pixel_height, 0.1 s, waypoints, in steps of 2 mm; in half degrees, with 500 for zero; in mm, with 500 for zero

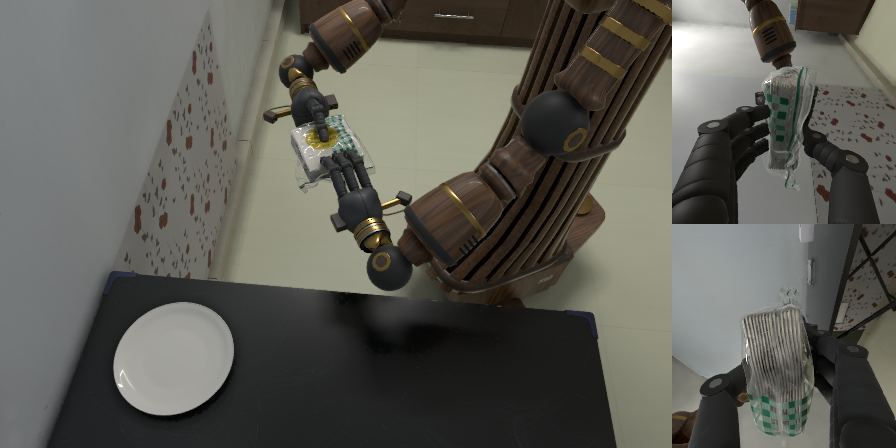R -16 822 774, 27 -6 -96, 3 100 -5, 27, tips 0 -22 144, 23 21 146, 0 23 147, -23 22 146. L 10 821 711, -37 0 93, 0 100 0, 27, tips 0 22 144, 23 -22 146, 0 -23 146, -23 -22 146. Camera 1713, 1 82 58, 100 -1 0

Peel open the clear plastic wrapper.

R323143446500500500485t500516494i500492497m500490497r500491497 L334163447500500500486t500491497i500505499m500506499r500505499
